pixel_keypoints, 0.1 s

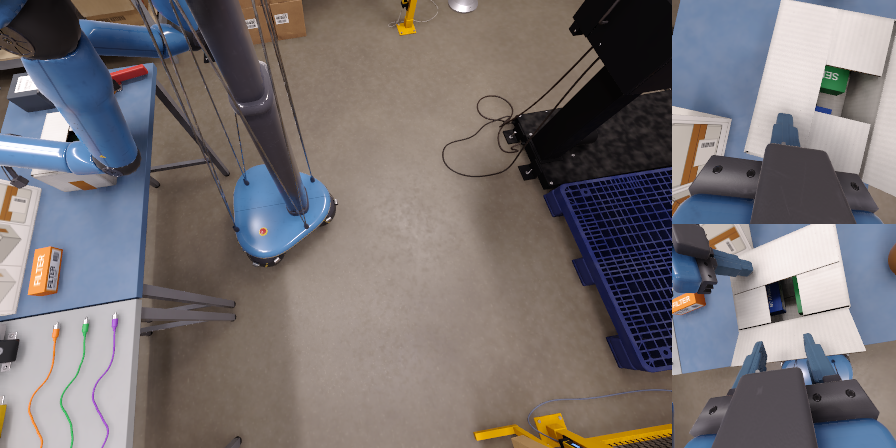R -736 -329 824, -43 50 75, -12 -86 50, 54. L -898 -210 862, -18 -13 97, 97 -16 16, 0. Base. Camera 1692, -4 -33 -94

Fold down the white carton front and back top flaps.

R259275512263335515267325492 L174392507217397507206400506 B500500500
